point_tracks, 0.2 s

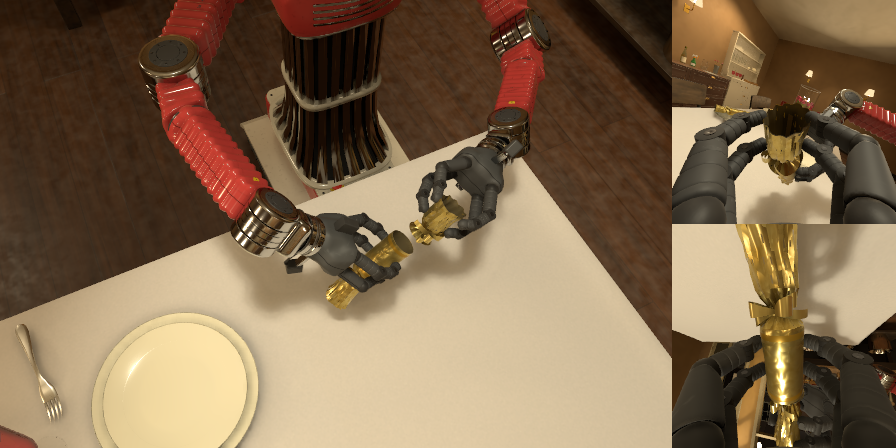R 73 55 908, 72 24 65, -23 -80 55, 39, tips 18 -29 146, 18 26 146, -18 27 146, -18 -28 146. L 168 -14 852, -58 62 -53, -71 -71 -5, 40, tips 18 30 146, 18 -26 146, -18 -26 146, -18 28 146. Camera 1748, 2 -47 -88
0: (326.2, 240.2, 0.830)
1: (384.7, 271.6, 0.892)
2: (374.7, 241.6, 0.924)
3: (0.018, -0.029, 0.146)
4: (0.018, 0.026, 0.146)
5: (-0.018, 0.027, 0.146)
6: (-0.018, -0.028, 0.146)
10: (478.9, 169.5, 0.916)
11: (430.7, 199.7, 0.851)
12: (458.1, 227.4, 0.854)
13: (0.018, 0.030, 0.146)
14: (0.018, -0.026, 0.146)
15: (-0.018, -0.026, 0.146)
16: (-0.018, 0.028, 0.146)

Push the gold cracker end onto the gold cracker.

0: (326.1, 240.3, 0.830)
1: (383.3, 267.8, 0.896)
2: (375.9, 245.3, 0.920)
3: (0.018, -0.017, 0.144)
4: (0.018, 0.010, 0.142)
5: (-0.018, 0.011, 0.142)
6: (-0.018, -0.011, 0.142)
10: (472.1, 171.1, 0.912)
11: (427.9, 203.1, 0.843)
12: (448.3, 224.6, 0.846)
13: (0.018, 0.020, 0.144)
14: (0.018, -0.011, 0.142)
15: (-0.018, -0.010, 0.141)
16: (-0.018, 0.012, 0.142)
